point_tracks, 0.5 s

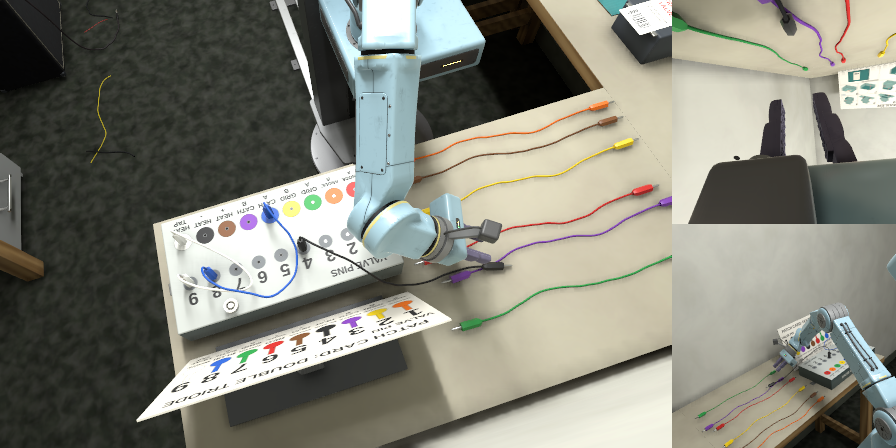R 230 48 713, 85 26 45, 2 -89 46, 27. Camera 780, -7 -42 -91
0: (422.5, 234.6, 0.658)
1: (482.5, 267.3, 0.702)
2: (478.8, 240.3, 0.724)

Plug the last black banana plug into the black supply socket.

0: (427.9, 249.4, 0.691)
1: (484.9, 278.9, 0.736)
2: (482.4, 252.1, 0.755)
